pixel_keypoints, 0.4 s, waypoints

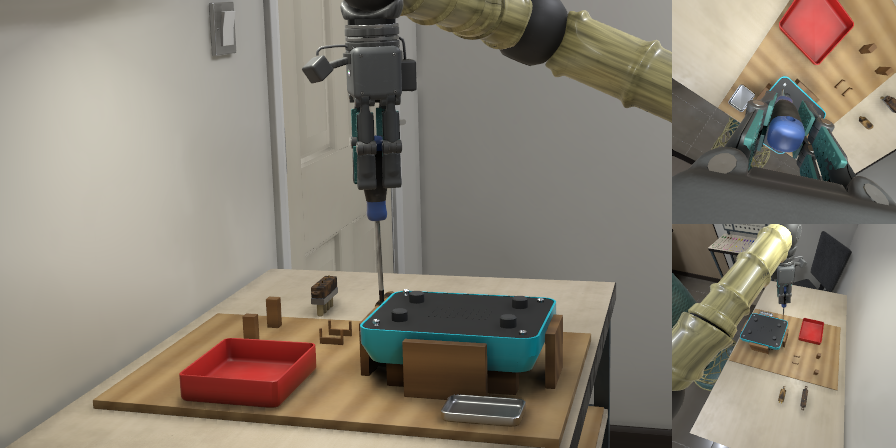R 49 -64 1309, 4 98 20, -11 -20 97, 31. Base. Camera 1339, -4 -98 -20

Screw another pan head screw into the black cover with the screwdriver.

R528269502535421514526418489 B500500500
